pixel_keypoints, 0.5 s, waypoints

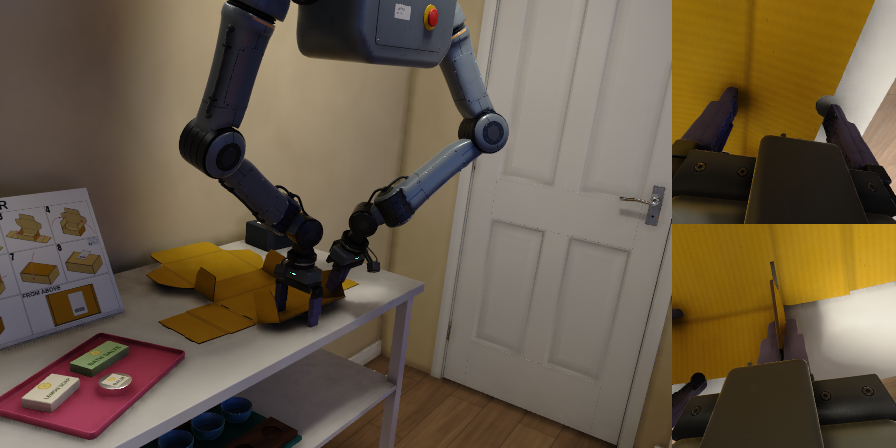R -6 156 1559, -37 80 47, 63 -15 76, 6. L -94 213 1454, -10 96 27, 77 25 -59, 94. Base. Camera 610, 9 -96 -26

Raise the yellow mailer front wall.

R484513537485582514490580510 L463562501478645500443622500 B500500500
